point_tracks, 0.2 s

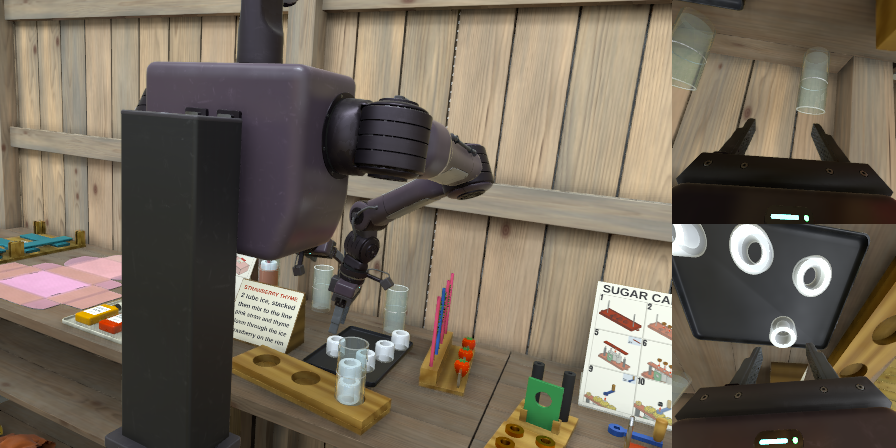R 4 245 1272, -27 93 24, -27 17 -95, 62. L -24 99 1467, 40 41 82, -88 -7 46, 80. Base. Camera 570, 7 -98 -19
0: (350.4, 278.2, 1.243)
1: (340.9, 316.7, 1.310)
2: (332.1, 328.3, 1.233)
10: (308.1, 241.8, 1.369)
11: (311.5, 255.9, 1.490)
12: (342.4, 259.5, 1.444)
base: (0.000, 0.000, 0.000)

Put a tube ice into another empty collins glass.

0: (350.3, 278.1, 1.243)
1: (340.9, 316.6, 1.310)
2: (332.0, 328.2, 1.233)
10: (312.0, 243.6, 1.387)
11: (308.6, 255.9, 1.509)
12: (341.1, 259.5, 1.477)
